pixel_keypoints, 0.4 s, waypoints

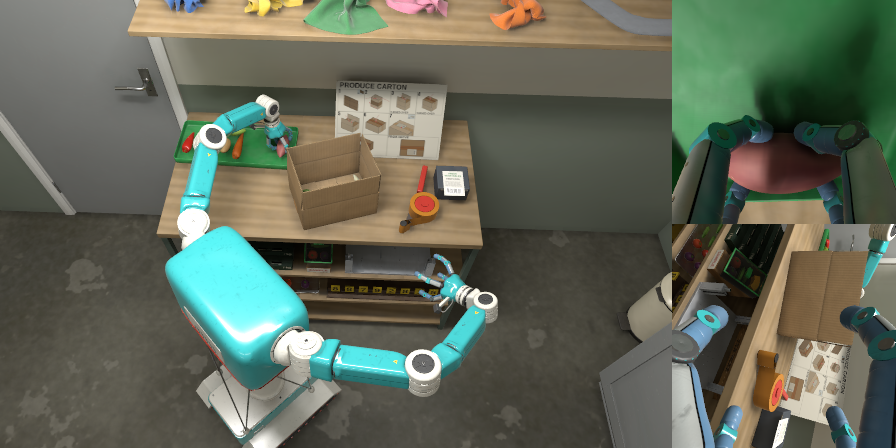R 296 161 1650, -63 -37 68, 33 -92 -20, 110, tips 0 -62 123, 62 0 123, 0 62 123, -62 0 124. L -227 -322 2122, 14 55 82, -60 -62 51, 53, tips 0 20 122, 20 0 123, 0 -46 123, -47 0 123. Base. Camera 1642, 0 -54 -84

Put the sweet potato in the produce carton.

R622601500584604500601545499t500500500i500500500m500500500r500500500 L437335475440362475448374478t500488495i481500491m500523496r521500497 B500500500
